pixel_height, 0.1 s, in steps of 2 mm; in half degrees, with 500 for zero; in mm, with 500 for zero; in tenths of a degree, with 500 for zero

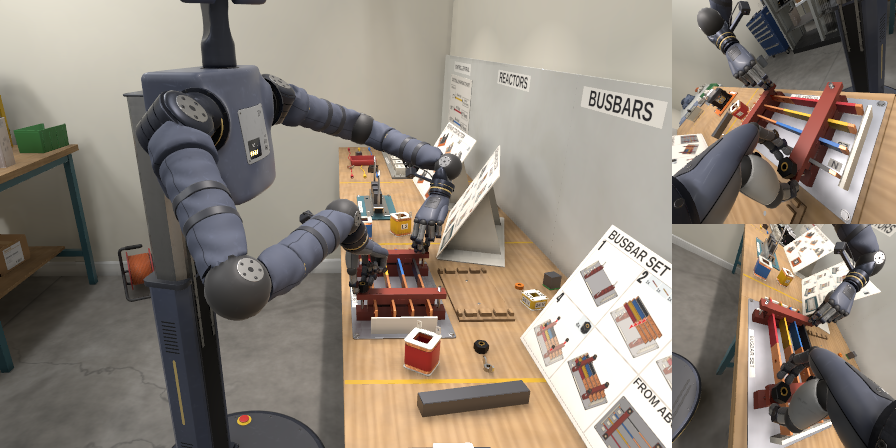R 52 523 988, 0 100 -1, 54 1 84, 36, tips 15 21 124, 24 72 125, 6 73 125, -10 40 63, -22 40 57. L 230 523 1207, 0 100 1, 55 0 84, 36, tips 14 -21 124, 24 -72 125, 7 -72 125, -10 -41 62, -21 -39 58. Base. Camera 1464, 0 36 93, 100 1 0

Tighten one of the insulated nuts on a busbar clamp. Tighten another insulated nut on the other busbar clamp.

R361283471501454501501t499500500i500500500m500500500r500500502l500500501 L422244470500450500501t500501500i500500500m500500500r500500501l500500501 B500500500
